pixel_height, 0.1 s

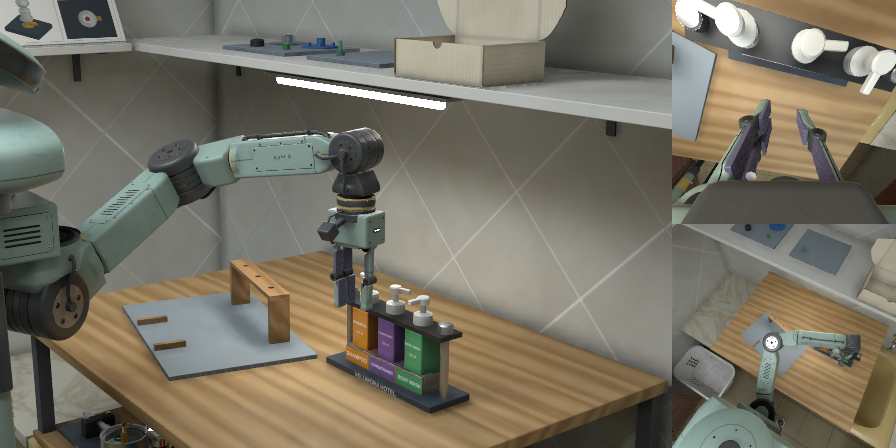R 32 532 1615, 0 100 -1, 77 0 -64, 33. Base. Camera 704, 0 24 97, 100 0 0

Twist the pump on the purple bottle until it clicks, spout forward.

R357292172501457500500 B500500500
